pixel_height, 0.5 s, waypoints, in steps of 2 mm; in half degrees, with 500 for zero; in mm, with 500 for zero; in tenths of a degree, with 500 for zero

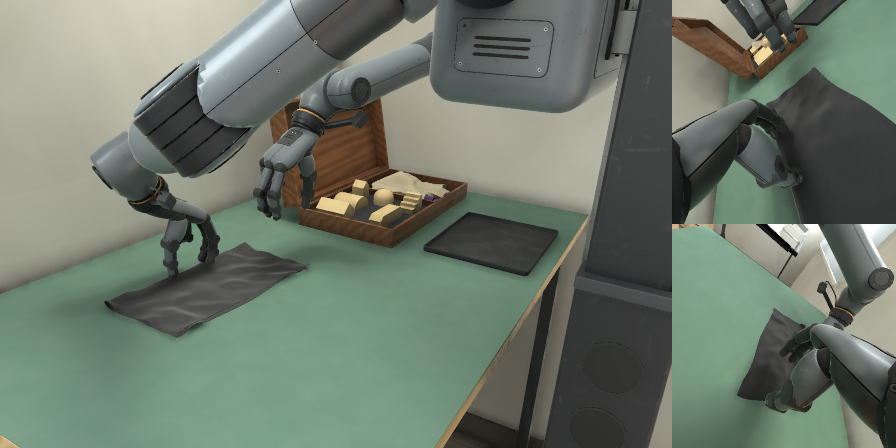R -70 325 975, 1 100 1, -69 1 -73, 60, tips 17 8 124, 27 85 124, 6 85 124, -13 40 66. L -236 415 916, 2 100 0, -55 1 -84, 59, tips 17 -9 124, 27 -85 125, 6 -85 125, -13 -41 66. Base. Camera 1224, 1 34 94, 100 -4 0

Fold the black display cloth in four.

R289205450500500500499t500501500i500500500m500500500r500501500 L190267399500500500501t500500500i500499500m500500500r500500499 B500500500
